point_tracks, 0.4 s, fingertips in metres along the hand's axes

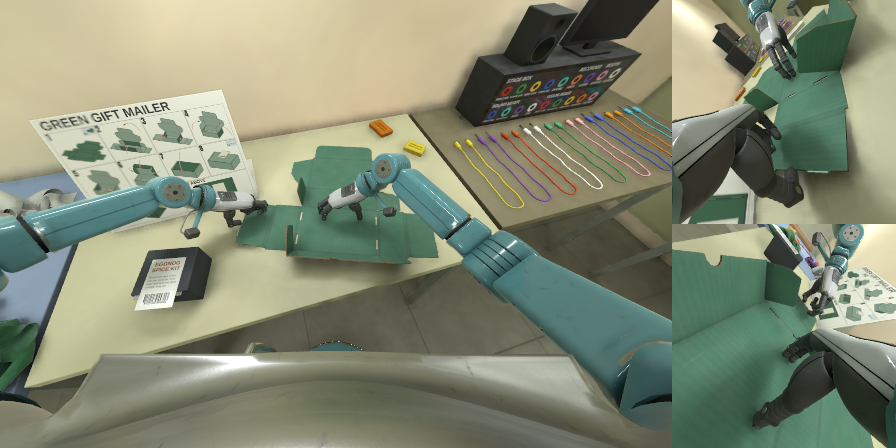R 16 -23 668, -1 47 88, -100 -3 0, 91, tips 16 -7 124, 21 98 125, 4 99 125. L -251 -14 662, 3 46 89, -86 46 -21, 31, tips 14 -14 108, 16 -78 108, 6 -44 74. Base. Head 0 57. Camera 564, 0 -54 -84
0: (342.2, 191.4, 0.562)
1: (359.0, 215.8, 0.668)
2: (321.9, 214.8, 0.668)
3 thumb: (0.016, -0.007, 0.124)
4 index: (0.021, 0.098, 0.125)
5 middle: (0.004, 0.099, 0.125)
10: (232.4, 195.1, 0.555)
11: (241.9, 222.3, 0.656)
12: (258.3, 214.3, 0.667)
13 thumb: (0.014, -0.014, 0.108)
14 index: (0.016, -0.078, 0.108)
15 middle: (0.006, -0.044, 0.074)
base: (0.000, 0.000, 0.000)
head: (0.001, 0.999)

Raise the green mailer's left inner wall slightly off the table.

0: (343.9, 196.5, 0.576)
1: (358.0, 220.1, 0.681)
2: (326.4, 219.2, 0.682)
3 thumb: (0.021, -0.003, 0.125)
10: (242.7, 190.4, 0.539)
11: (245.4, 217.8, 0.638)
12: (261.1, 211.6, 0.652)
13 thumb: (0.019, -0.018, 0.105)
